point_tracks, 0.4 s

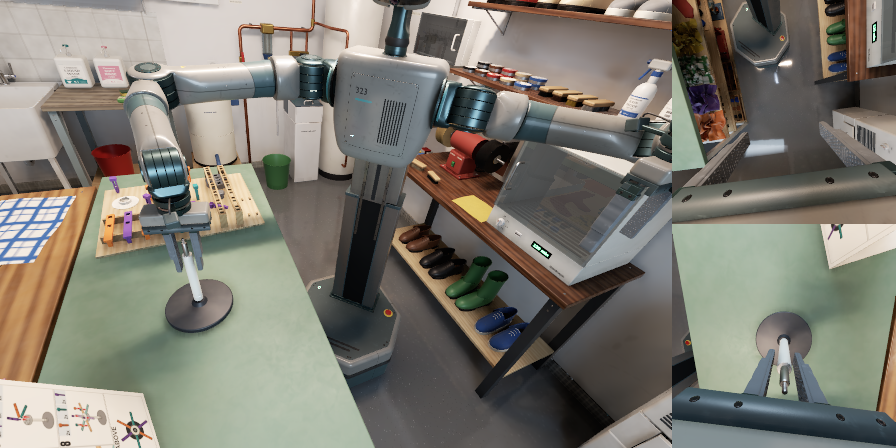R -352 98 734, -10 79 60, -96 7 -25, 34. L 542 26 601, -10 79 61, 91 -17 37, 128. Base. Camera 1595, 10 -79 -60
0: (178.5, 224.4, 0.662)
1: (201.0, 262.5, 0.741)
2: (176.5, 264.8, 0.728)
10: (654.2, 183.1, 0.528)
11: (630.2, 229.3, 0.629)
12: (586.9, 243.4, 0.573)
base: (0.000, 0.000, 0.000)

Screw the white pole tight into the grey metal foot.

0: (177.8, 224.2, 0.662)
1: (196.1, 262.6, 0.739)
2: (181.1, 264.2, 0.730)
10: (654.3, 183.0, 0.528)
11: (630.3, 229.2, 0.628)
12: (587.0, 243.2, 0.573)
